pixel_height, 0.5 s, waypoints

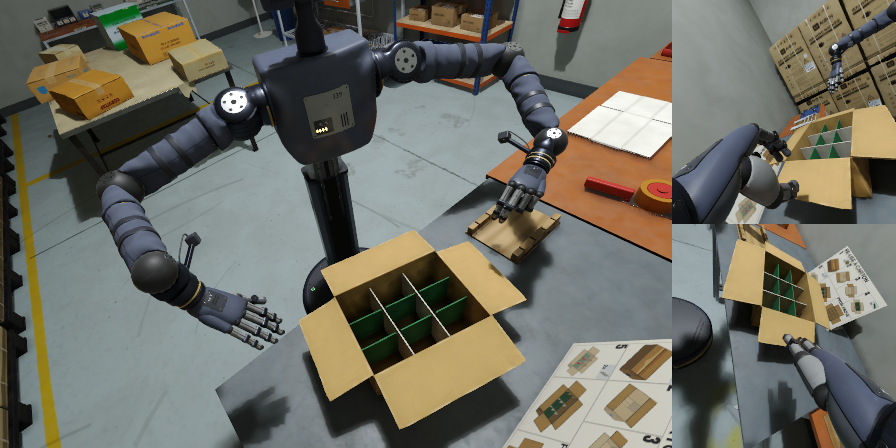R -320 641 356, -21 98 3, 97 21 -12, 30, tips 56 104 75, 26 143 97, 5 153 102, -17 145 98, -40 123 85. L 310 626 587, -46 80 -37, 42 57 71, 34, tips 15 -22 124, 23 -71 126, 6 -71 125, -10 -40 66, -22 -40 59. Base. Camera 862, -11 71 70, 99 15 0

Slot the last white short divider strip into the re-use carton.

done
